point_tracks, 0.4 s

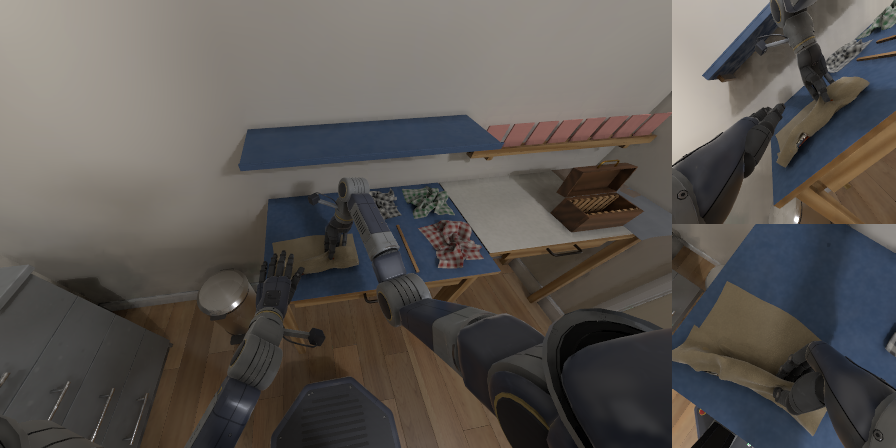R -19 99 728, -12 99 7, -24 -10 97, 6, tips 15 35 124, 21 57 125, 4 56 125, -13 65 122, -28 53 109. L -134 188 609, -6 31 95, 2 95 -31, 29, tips 56 -104 74, 27 -143 97, 4 -153 102, -18 -144 98, -40 -123 85. Base. Head -9 49. Camera 1443, 0 -66 -75
0: (333.5, 216.8, 0.720)
1: (330.0, 254.3, 0.716)
2: (328.2, 252.5, 0.741)
3: (0.015, 0.035, 0.124)
4: (0.021, 0.057, 0.125)
5: (0.004, 0.056, 0.125)
6: (-0.013, 0.065, 0.122)
7: (-0.028, 0.053, 0.109)
10: (277.7, 290.9, 0.495)
11: (285.3, 301.7, 0.601)
12: (286.2, 282.8, 0.617)
13: (0.056, -0.104, 0.074)
14: (0.027, -0.143, 0.097)
15: (0.004, -0.153, 0.102)
16: (-0.018, -0.144, 0.098)
17: (-0.040, -0.123, 0.085)
base: (0.000, 0.000, 0.000)
head: (-0.149, 0.850)

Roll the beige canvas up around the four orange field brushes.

0: (333.6, 216.8, 0.720)
1: (330.0, 254.3, 0.716)
2: (328.3, 252.5, 0.741)
5: (0.004, 0.055, 0.124)
6: (-0.013, 0.066, 0.122)
7: (-0.027, 0.053, 0.109)
10: (284.2, 296.1, 0.514)
11: (291.1, 303.0, 0.623)
12: (290.6, 284.3, 0.636)
15: (0.005, -0.153, 0.102)
16: (-0.018, -0.145, 0.098)
17: (-0.040, -0.122, 0.086)
head: (-0.151, 0.850)
